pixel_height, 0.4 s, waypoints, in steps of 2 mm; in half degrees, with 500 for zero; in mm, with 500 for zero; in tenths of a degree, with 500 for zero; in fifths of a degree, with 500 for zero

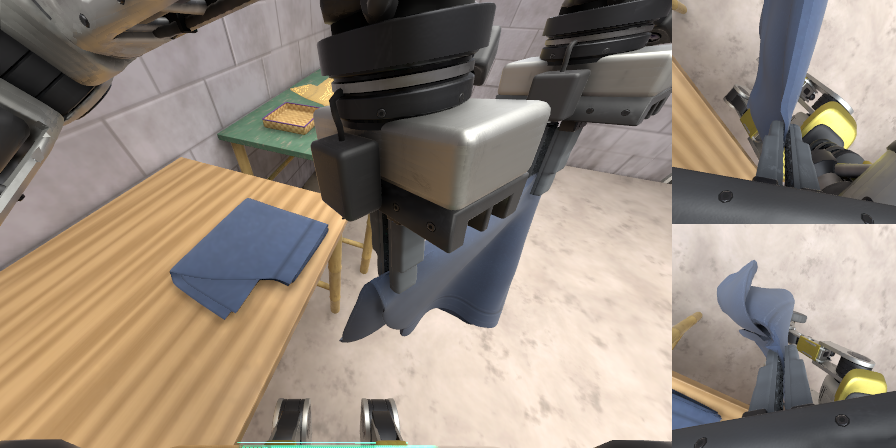R 235 163 214, 15 97 -21, 50 -26 -83, 4. L 49 161 94, 15 97 -21, 49 -26 -83, 4. Base. Head 0 48. Camera 1278, 0 74 67, 100 0 0

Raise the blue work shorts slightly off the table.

R540173563500500500496 L398262564500500500501
